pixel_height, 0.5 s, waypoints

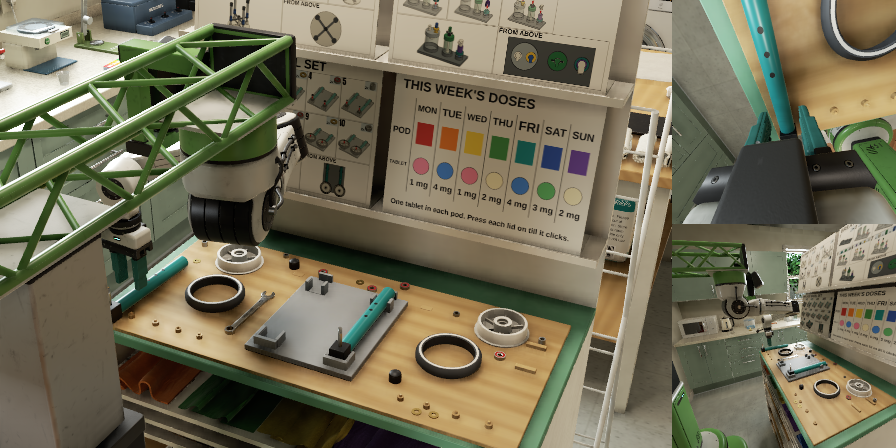R -415 988 1598, 1 100 0, 86 0 -51, 42. Base. Camera 1059, 0 47 88, 100 -1 0

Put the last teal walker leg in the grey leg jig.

R129295030500497501500 B500500500
